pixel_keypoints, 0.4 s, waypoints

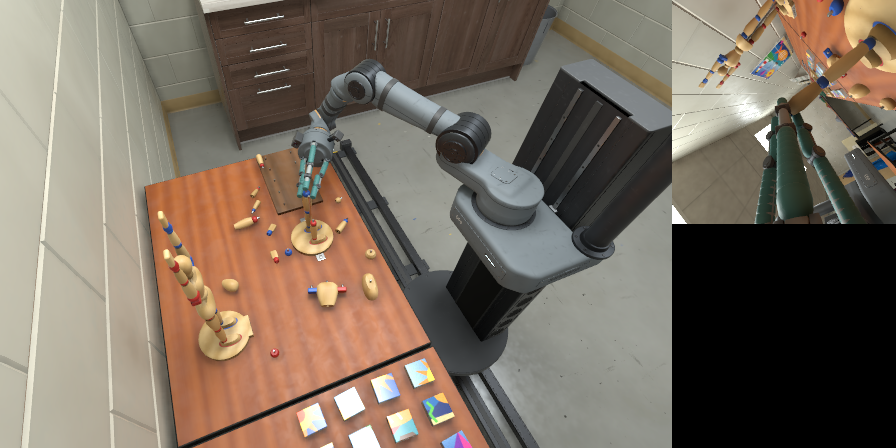R -77 -88 1003, -12 79 -60, 1 61 79, 25. Base. Camera 920, 0 -61 -79

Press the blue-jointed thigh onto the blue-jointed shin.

R477406506470449518471456498 B500501500
